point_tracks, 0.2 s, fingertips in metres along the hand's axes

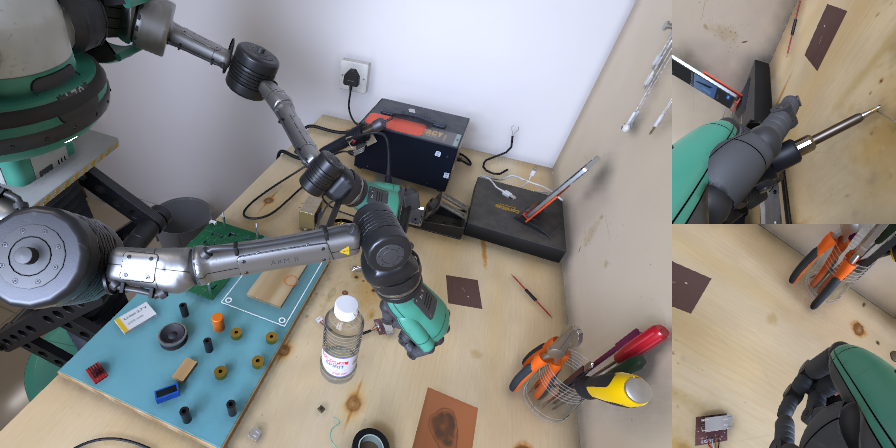R 98 161 591, -26 57 78, 90 44 -3, 0, tips 17 40 106, 19 51 107, 7 44 69, -10 41 61, -22 40 55. L 112 6 825, 20 37 91, -97 -7 24, 0, tips 66 -95 79, 22 -46 76, 5 -43 70, -12 -40 63, -29 -44 58. Base. Camera 558, 7 -77 -64
0: (436.9, 295.5, 0.497)
1: (394.3, 326.7, 0.591)
2: (406.3, 332.8, 0.590)
3 thumb: (0.017, 0.040, 0.106)
4 index: (0.019, 0.051, 0.107)
5 middle: (0.007, 0.044, 0.069)
6 ring: (-0.010, 0.041, 0.061)
7 little: (-0.022, 0.040, 0.055)
10: (383.5, 202.5, 0.716)
11: (383.5, 225.7, 0.827)
12: (393.0, 226.4, 0.822)
13 thumb: (0.066, -0.095, 0.079)
14 index: (0.022, -0.046, 0.076)
15 middle: (0.005, -0.043, 0.070)
16 ring: (-0.012, -0.040, 0.063)
17 little: (-0.029, -0.044, 0.058)
base: (0.000, 0.000, 0.000)

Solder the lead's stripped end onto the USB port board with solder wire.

0: (436.6, 295.7, 0.497)
1: (394.1, 326.9, 0.591)
2: (406.0, 332.9, 0.590)
3 thumb: (0.018, 0.041, 0.105)
4 index: (0.020, 0.050, 0.107)
6 ring: (-0.011, 0.041, 0.061)
7 little: (-0.021, 0.040, 0.055)
10: (383.1, 202.0, 0.714)
11: (383.2, 225.4, 0.826)
12: (392.7, 226.1, 0.821)
13 thumb: (0.064, -0.095, 0.080)
14 index: (0.023, -0.047, 0.071)
15 middle: (0.006, -0.044, 0.066)
16 ring: (-0.012, -0.042, 0.059)
17 little: (-0.029, -0.044, 0.057)
